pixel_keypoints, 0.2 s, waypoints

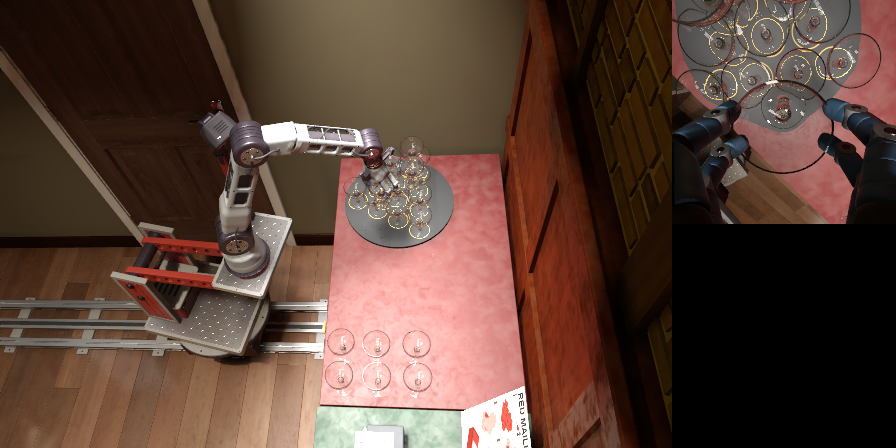R 158 -133 2002, 22 46 86, 72 52 -46, 73, tips 19 -46 146, 18 43 146, -18 41 147, -18 -44 147. Base. Camera 1852, -13 -55 -82

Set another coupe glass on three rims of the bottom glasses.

R543400514540422511558435516t500508500i500485499m500484498r500519498 B500500500
